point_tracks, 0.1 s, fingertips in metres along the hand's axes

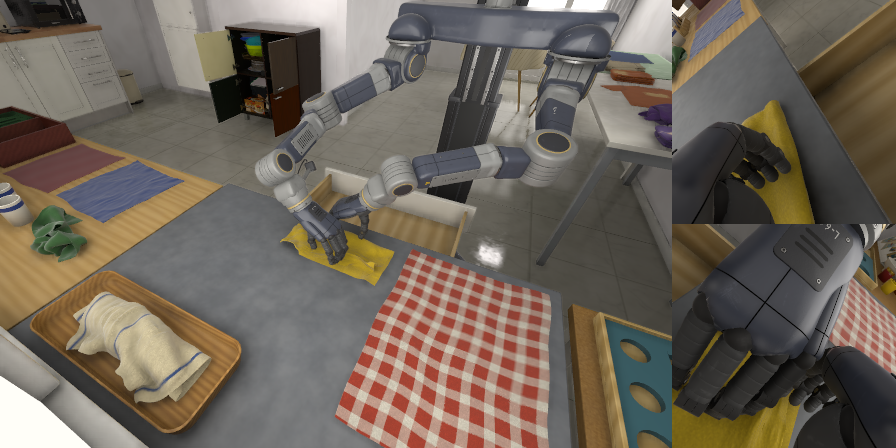R -25 63 765, -1 77 64, 90 29 -34, 53, tips 15 13 125, 21 81 125, 4 81 126, -12 82 121, -27 84 109. L 34 19 819, 0 77 64, 91 28 -32, 54, tips 15 -12 125, 21 -81 126, 4 -81 125, -12 -81 122, -27 -84 109. Base. Camera 1364, 1 -77 -64
0: (324.5, 209.9, 0.689)
1: (312.3, 243.5, 0.777)
2: (338.2, 252.8, 0.753)
3 thumb: (0.015, 0.013, 0.125)
4 index: (0.021, 0.081, 0.125)
5 middle: (0.004, 0.081, 0.126)
6 ring: (-0.012, 0.082, 0.121)
7 little: (-0.027, 0.084, 0.109)
10: (349.3, 192.9, 0.742)
11: (360.6, 233.9, 0.807)
12: (335.3, 226.1, 0.831)
13 thumb: (0.015, -0.012, 0.125)
14 index: (0.021, -0.081, 0.126)
15 middle: (0.004, -0.081, 0.125)
16 ring: (-0.012, -0.081, 0.122)
17 little: (-0.027, -0.084, 0.109)
base: (0.000, 0.000, 0.000)

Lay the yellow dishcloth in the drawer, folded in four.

0: (328.2, 215.6, 0.696)
1: (315.5, 248.2, 0.784)
2: (341.5, 257.5, 0.760)
7 little: (-0.027, 0.083, 0.109)
10: (345.9, 197.3, 0.752)
11: (357.1, 237.6, 0.817)
12: (332.2, 229.7, 0.841)
17 little: (-0.027, -0.083, 0.109)
